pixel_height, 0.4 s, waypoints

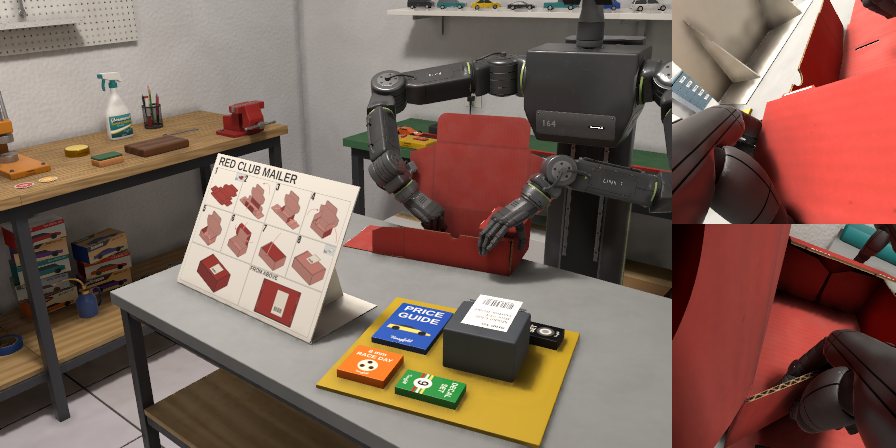R 222 620 1551, 23 94 27, 72 2 -69, 0, tips -3 46 98, 17 34 100, 6 46 105, -9 36 47, -18 36 42. L 337 585 1355, -10 99 -2, 97 10 23, 80, tips 13 7 103, 17 -80 106, 3 -90 105, -10 -89 102, -23 -88 86. Base. Camera 645, -1 36 93, 100 4 0

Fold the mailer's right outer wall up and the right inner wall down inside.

R435231022500500499500t521528481i498491494m497481488r500500500l500500500 L502241076493498526493t500495502i501496499m500507500r500508500l500505503 B500500500
